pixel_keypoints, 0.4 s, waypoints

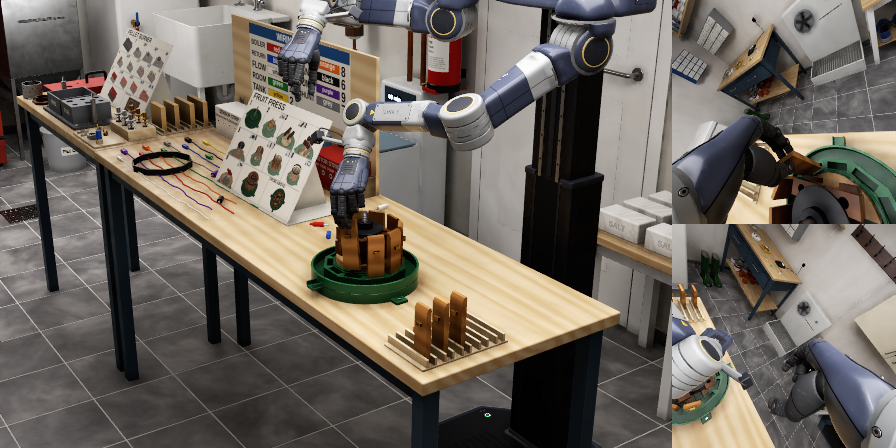R -70 -294 2216, 1 93 37, -45 34 -83, 28, tips 15 17 125, 15 77 125, 6 44 74, -10 40 66, -21 39 60. L 24 -6 2180, 11 94 32, 38 -34 86, 7, tips 15 -36 124, 24 -58 125, 7 -58 125, -10 -42 56, -22 -41 51. Base. Camera 979, -1 -93 -37

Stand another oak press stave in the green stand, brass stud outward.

R467223500472299499464306501t500500500i500500500m500500500r500500500l500500500 L504420501512496499508500502t502481493i498510496m499511495r500501501l501502501 B500500500
